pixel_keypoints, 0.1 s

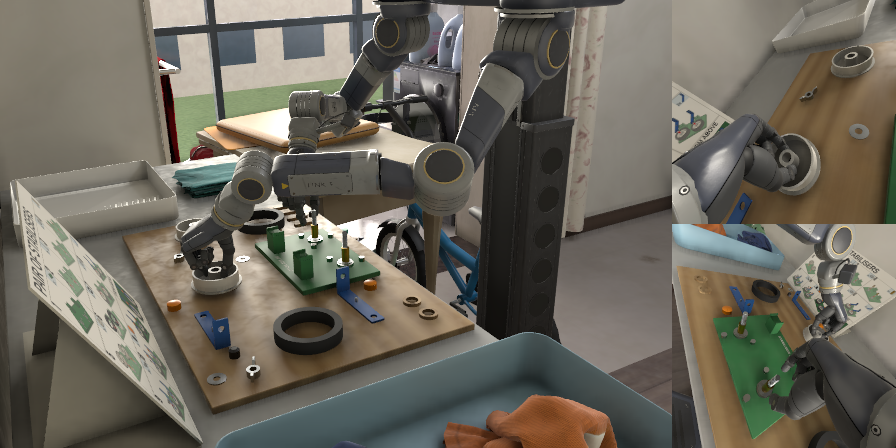R -57 -20 1330, 18 94 28, -40 33 -85, 24, tips 15 20 124, 15 74 126, 6 43 74, -10 41 65, -22 39 59. L -225 86 1182, 7 85 52, 97 6 -23, 10, tips 15 -28 124, 16 -62 126, 7 -44 67, -10 -40 59, -21 -39 54. Base. Camera 555, -3 -93 -37

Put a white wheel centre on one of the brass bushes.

R439391508455469509445480505t500500500i500500500m500500500r500500500l501500499 L375459493392545495382543493t502485496i501514495m500500498r500499498l500499499 B500500500
